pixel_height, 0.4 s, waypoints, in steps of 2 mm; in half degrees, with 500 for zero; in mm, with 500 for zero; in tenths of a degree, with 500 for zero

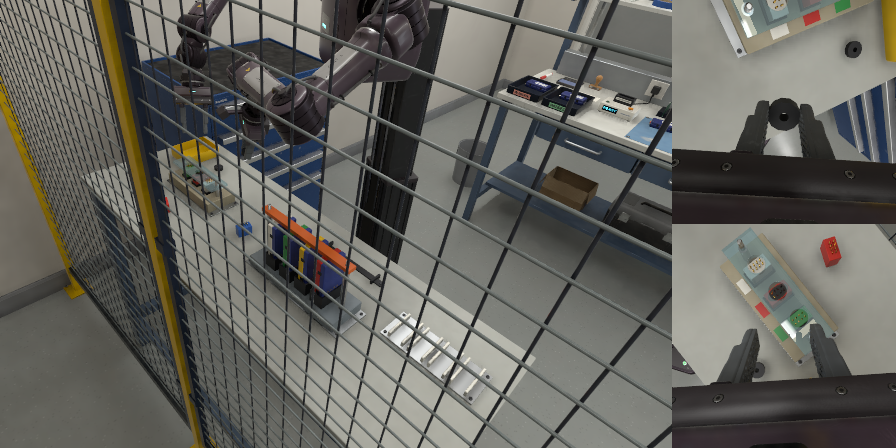R -366 633 1205, 7 87 -48, -98 -3 -21, 48. L -201 649 1128, -21 95 21, -33 -27 90, 28. Base. Camera 1651, 6 62 78, 100 -9 0

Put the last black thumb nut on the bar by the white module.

R214153452552485512500 L230133553479500478490 B500500500
